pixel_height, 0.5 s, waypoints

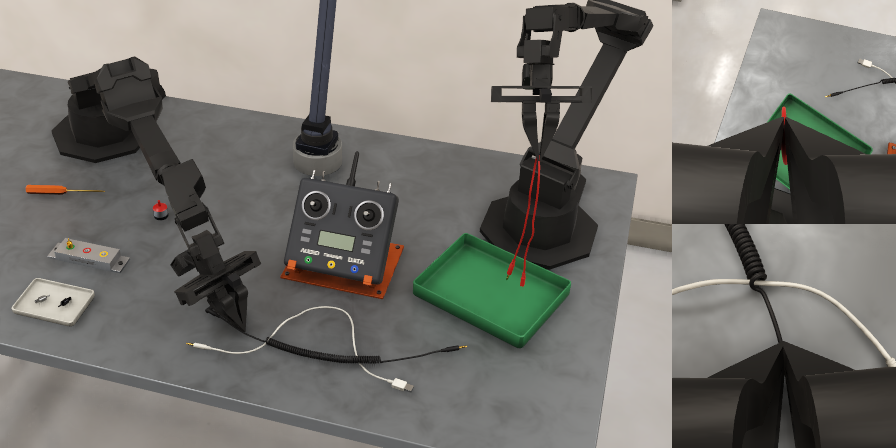R -183 1219 1204, 35 85 -40, -72 -3 -69, 0. L 296 925 1276, -2 83 -55, -99 4 10, 1. Camera 1233, -1 64 77, 100 2 0

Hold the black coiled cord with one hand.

R239324014 L538152308500500500499
